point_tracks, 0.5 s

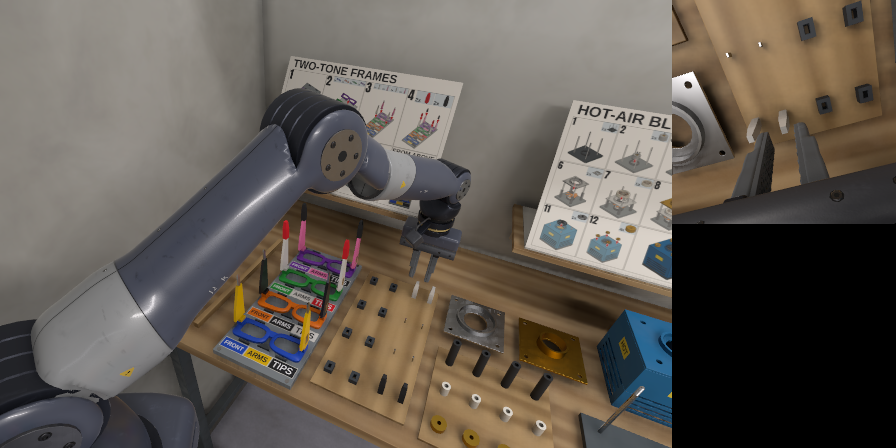R 184 107 761, -8 83 55, -91 -28 29, 22. Camera 568, 8 -83 -55
0: (432.1, 227.0, 0.695)
1: (429.0, 275.2, 0.755)
2: (409.9, 269.0, 0.768)

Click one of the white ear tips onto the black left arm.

0: (431.2, 230.0, 0.700)
1: (428.2, 277.7, 0.760)
2: (409.3, 271.4, 0.773)
